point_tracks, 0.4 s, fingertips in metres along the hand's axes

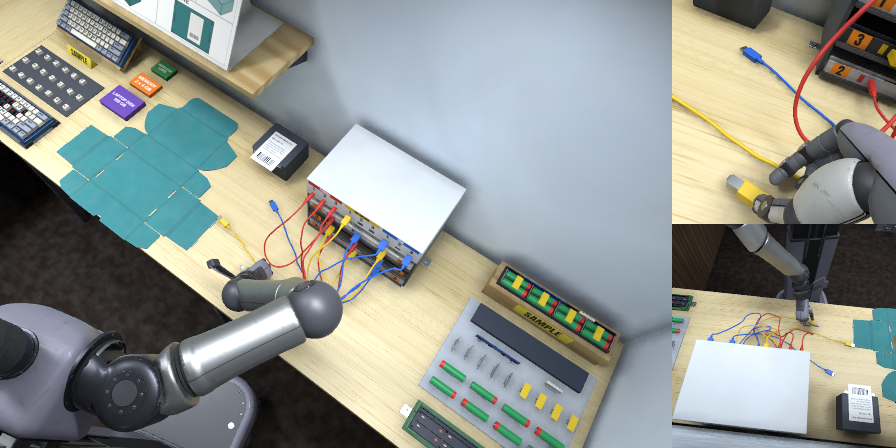R -220 121 1160, -45 17 88, 73 -49 47, 4, tips 13 27 104, 13 52 105, 5 36 62, -9 34 55. Base. Camera 1130, 5 -45 -89
0: (263.3, 266.5, 1.055)
1: (244.7, 273.3, 1.154)
2: (252.5, 268.1, 1.166)
3 thumb: (0.013, 0.027, 0.104)
4 index: (0.013, 0.052, 0.105)
5 middle: (0.005, 0.036, 0.062)
6 ring: (-0.009, 0.034, 0.055)
base: (0.000, 0.000, 0.000)

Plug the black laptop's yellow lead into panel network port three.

0: (273.3, 262.3, 1.075)
1: (245.6, 271.7, 1.158)
2: (253.7, 267.6, 1.175)
3 thumb: (0.013, 0.026, 0.105)
4 index: (0.013, 0.052, 0.106)
5 middle: (0.005, 0.037, 0.062)
6 ring: (-0.009, 0.034, 0.056)
